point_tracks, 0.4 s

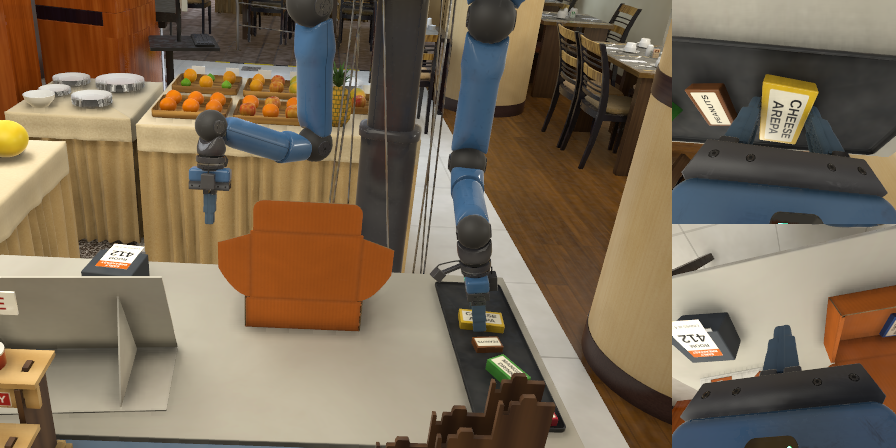R -306 -14 1585, -5 98 21, 100 5 5, 0. L 330 218 1522, 13 90 42, 9 -43 90, 61. Base. Camera 1643, 6 -90 -44
0: (209.5, 168.3, 1.560)
1: (204.6, 217.2, 1.585)
2: (212.9, 217.6, 1.586)
10: (474.6, 271.7, 1.472)
11: (475.0, 307.0, 1.558)
12: (478.6, 326.4, 1.485)
base: (0.000, 0.000, 0.000)

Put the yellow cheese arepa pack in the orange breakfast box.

0: (209.5, 168.2, 1.560)
1: (204.6, 217.2, 1.585)
2: (212.9, 217.6, 1.586)
10: (476.0, 264.5, 1.463)
11: (476.5, 301.8, 1.544)
12: (479.7, 318.0, 1.483)
